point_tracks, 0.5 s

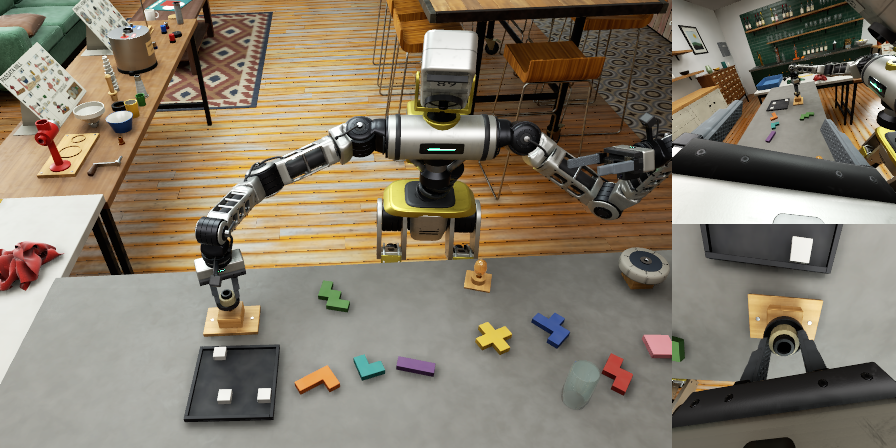R -273 177 1345, 3 77 63, -94 24 -24, 39. L 562 -128 1202, -98 19 -7, -11 -23 97, 110. Base. Camera 1088, -3 -77 -64
0: (217.6, 258.8, 1.268)
1: (237.2, 290.7, 1.352)
2: (214.0, 297.0, 1.337)
10: (637.2, 156.0, 1.210)
11: (571.0, 162.1, 1.264)
12: (604.1, 169.8, 1.139)
base: (0.000, 0.000, 0.000)

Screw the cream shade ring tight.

0: (218.0, 259.0, 1.268)
1: (232.4, 298.5, 1.332)
2: (219.6, 289.7, 1.356)
10: (637.3, 156.1, 1.210)
11: (571.2, 162.1, 1.264)
12: (604.2, 169.9, 1.139)
